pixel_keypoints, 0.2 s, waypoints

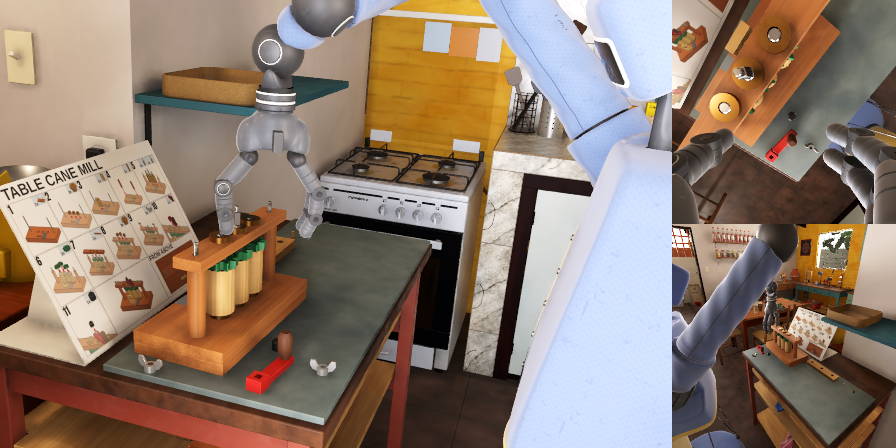R -105 -3 1084, -8 95 30, 97 0 23, 100, tips 0 -67 177, 15 56 178, -15 56 178. Base. Camera 573, 6 -95 -32

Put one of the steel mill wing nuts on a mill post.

R448411490413526483473518498t500509500i500488495m500488497 B500500500
